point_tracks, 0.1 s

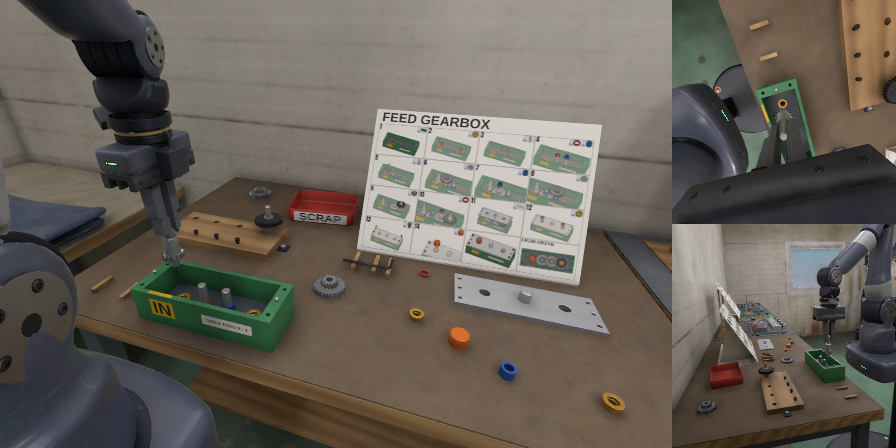R -241 -1 483, -2 87 49, 28 -46 84, 11. Base. Camera 394, 2 -88 -48
0: (144.5, 138.3, 0.425)
1: (157.9, 227.3, 0.470)
2: (173.0, 217.3, 0.496)
base: (0.000, 0.000, 0.000)

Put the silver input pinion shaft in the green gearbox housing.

0: (149.9, 163.5, 0.439)
1: (164.8, 245.7, 0.488)
2: (174.4, 238.7, 0.505)
